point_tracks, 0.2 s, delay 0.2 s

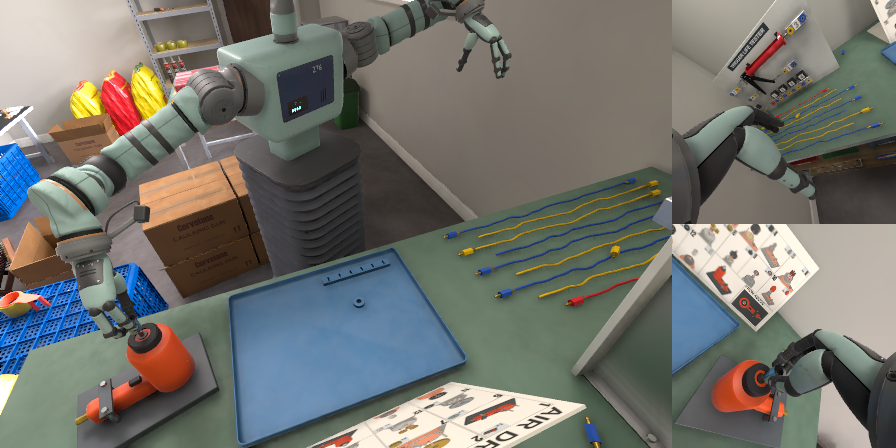R -325 152 515, 11 76 64, 30 59 -75, 10, tips 13 28 105, 20 50 106, 5 50 105. L 332 -356 762, 10 76 64, -67 -42 61, 81, tips 13 10 103, 18 -89 104, 3 -90 105. Base. Camera 609, -10 -76 -64
0: (82.5, 267.8, 0.439)
1: (129.7, 312.1, 0.527)
2: (126.2, 327.6, 0.504)
3: (0.013, 0.028, 0.105)
4: (0.020, 0.050, 0.106)
5: (0.005, 0.050, 0.105)
10: (488.6, 8.2, 0.685)
11: (458.7, 66.5, 0.792)
12: (499.5, 72.5, 0.731)
13: (0.013, 0.010, 0.103)
14: (0.018, -0.089, 0.104)
15: (0.003, -0.090, 0.105)
base: (0.000, 0.000, 0.000)

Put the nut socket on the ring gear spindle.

0: (81.6, 267.8, 0.441)
1: (129.7, 315.1, 0.523)
2: (127.3, 325.3, 0.508)
3: (0.017, 0.045, 0.098)
4: (0.017, 0.037, 0.101)
5: (0.005, 0.044, 0.102)
